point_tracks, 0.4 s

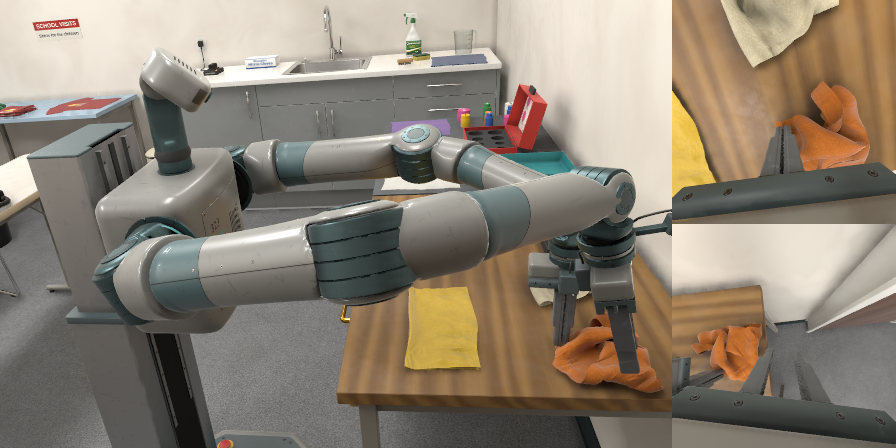R 422 186 804, 34 87 37, -37 48 -80, 40. L 420 211 1037, 9 90 42, 96 4 -29, 2. Base. Camera 1497, -9 -90 -42
0: (613.8, 283.3, 0.760)
1: (626.1, 338.4, 0.828)
2: (628.2, 366.0, 0.780)
10: (565.4, 281.2, 0.986)
11: (566.4, 337.0, 1.033)
12: (553.7, 335.9, 1.040)
base: (0.000, 0.000, 0.000)

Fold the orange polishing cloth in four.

0: (614.0, 283.3, 0.760)
1: (626.3, 338.4, 0.827)
2: (628.3, 366.1, 0.780)
10: (563.9, 267.1, 0.979)
11: (564.9, 324.0, 1.027)
12: (551.8, 322.8, 1.033)
base: (0.000, 0.000, -0.001)
